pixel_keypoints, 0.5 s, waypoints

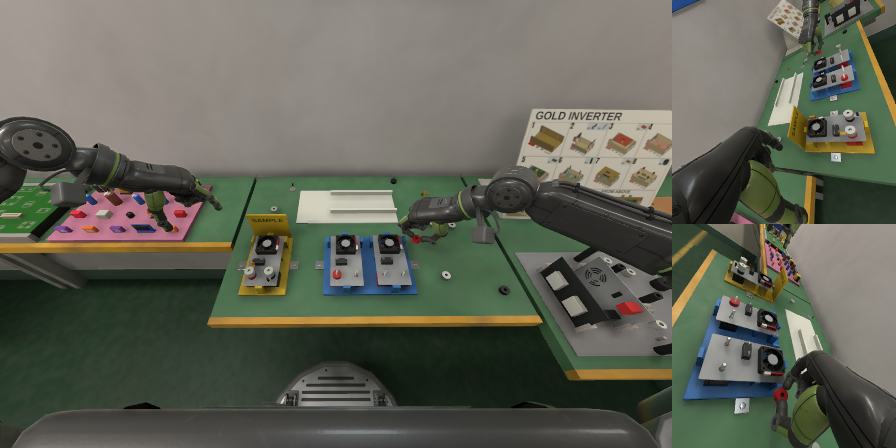R 198 36 553, 0 64 77, -87 -38 32, 6, tips 18 31 107, 18 61 109, 7 45 63, -10 42 56, -22 41 51. L -304 -18 477, 0 64 77, -81 45 -37, 59, tips 15 4 124, 15 -97 125, 7 -44 74, -10 -40 66, -21 -39 59. Base. Head 0 50. Camera 501, 0 -64 -77

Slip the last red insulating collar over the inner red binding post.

R564508371556560394547555391t500505497i501493497m500500500r500500500l500500500 L324416500336499497377473502t500501500i500500500m500500500r500500500l500500500 B500500500
